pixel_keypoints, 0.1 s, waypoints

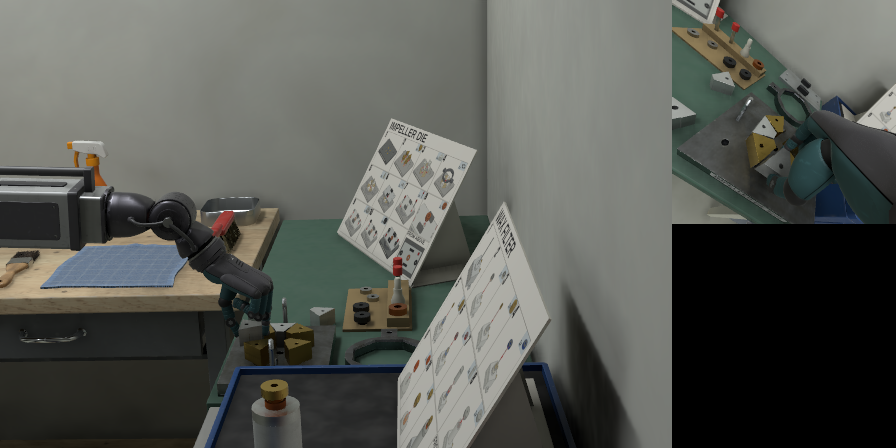R -136 172 1596, 5 96 28, 100 -3 -8, 13, tips 15 22 122, 15 67 123, 7 33 70, -8 29 64, -17 31 56. Base. Camera 1573, -4 -96 -28

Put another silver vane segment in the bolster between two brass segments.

R411553500411656500424655500t502521493i503480495m500500500r500500499l501500501 B501500500
